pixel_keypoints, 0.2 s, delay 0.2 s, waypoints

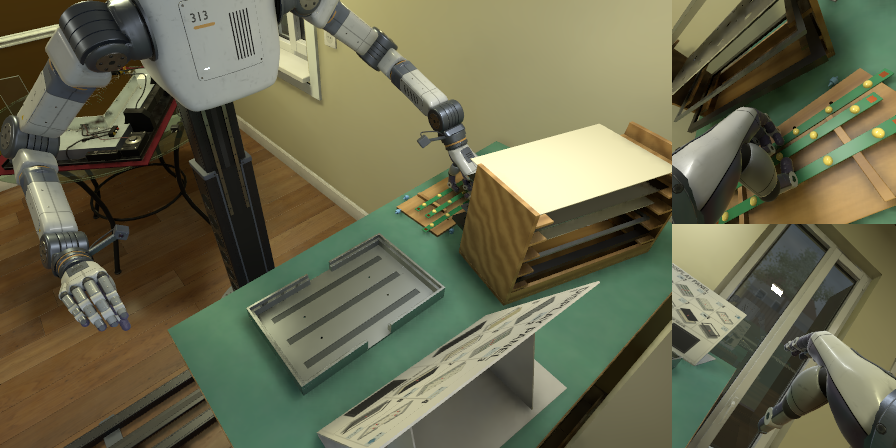R -368 165 721, 59 81 -7, 35 -34 -87, 96, tips 15 -12 123, 21 106 124, 4 106 125, -13 107 122, -28 104 102. L 349 -80 1166, 4 73 68, -62 -51 60, 9, tips 18 -30 106, 17 -65 108, 6 -44 75, -10 -40 66, -22 -39 59. Base. Camera 763, -5 -74 -68

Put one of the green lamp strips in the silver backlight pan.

R249557500t500500500r500500500l500500500 L631404503621455501627461505t500498500i500503500m500500500r500500500l501500500 B500499500
